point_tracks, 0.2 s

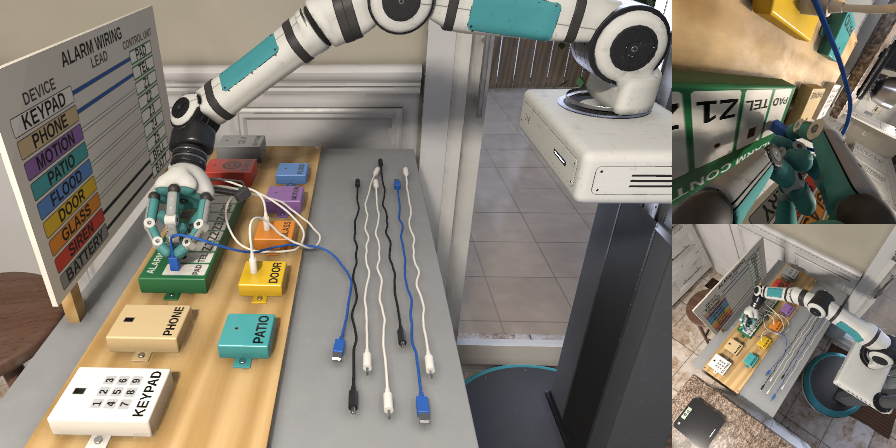R -261 45 880, -4 93 -36, -62 -31 -72, 19, tips 0 32 88, 13 1 145, -3 -8 126, -3 11 144, 17 5 104. Base. Camera 1377, -1 -87 -49
0: (184.5, 183.5, 0.924)
1: (183.7, 253.7, 0.894)
2: (163.8, 247.2, 0.866)
3: (0.000, 0.032, 0.088)
4: (0.013, 0.001, 0.145)
5: (-0.003, -0.008, 0.126)
6: (-0.003, 0.011, 0.144)
7: (0.017, 0.005, 0.104)
base: (0.000, 0.000, 0.000)

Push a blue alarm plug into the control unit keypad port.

0: (184.0, 183.4, 0.921)
1: (184.2, 254.0, 0.893)
2: (163.3, 247.6, 0.864)
3: (0.000, 0.028, 0.100)
4: (-0.006, 0.002, 0.133)
5: (-0.011, -0.015, 0.112)
6: (0.005, -0.005, 0.133)
7: (0.020, 0.007, 0.094)
